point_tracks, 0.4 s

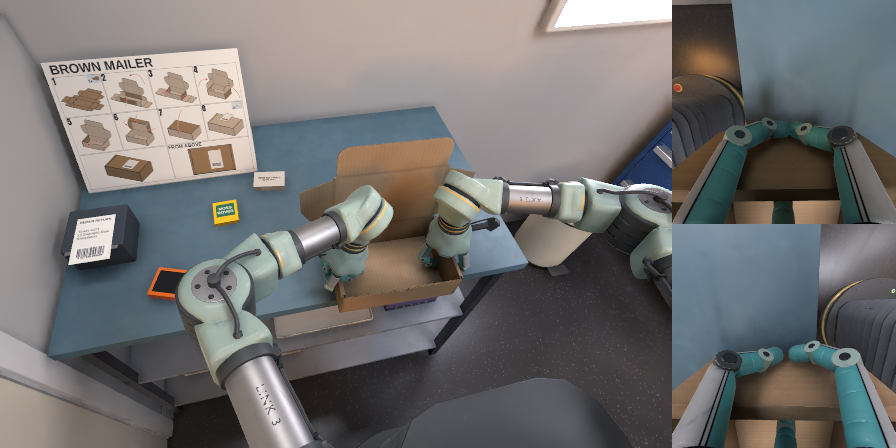R 242 81 852, 9 55 83, -33 80 -49, 12, tips 0 -10 142, 13 7 139, -13 12 140. L -5 121 819, -23 59 77, -64 -69 33, 6, tips 0 13 144, 7 3 141, -9 -7 139. Base. Camera 1544, 4 -59 -81
0: (449.6, 230.4, 0.752)
1: (442.4, 252.5, 0.860)
2: (439.7, 264.6, 0.844)
3: (0.000, -0.010, 0.142)
4: (0.013, 0.007, 0.139)
5: (-0.013, 0.012, 0.140)
10: (346.5, 248.9, 0.726)
11: (328.8, 274.0, 0.823)
12: (336.4, 282.6, 0.814)
13: (0.000, 0.013, 0.144)
14: (0.007, 0.003, 0.141)
15: (-0.009, -0.007, 0.139)
base: (0.000, 0.000, 0.000)

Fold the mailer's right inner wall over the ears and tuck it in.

0: (442.9, 235.5, 0.761)
1: (439.9, 258.3, 0.865)
2: (438.2, 265.9, 0.856)
3: (0.000, 0.009, 0.134)
4: (0.008, 0.005, 0.137)
5: (0.004, -0.002, 0.132)
10: (347.1, 251.6, 0.734)
11: (328.7, 277.3, 0.829)
12: (335.2, 284.9, 0.822)
13: (0.000, -0.004, 0.134)
14: (-0.013, 0.008, 0.127)
15: (0.008, 0.004, 0.131)
base: (0.000, 0.000, 0.001)
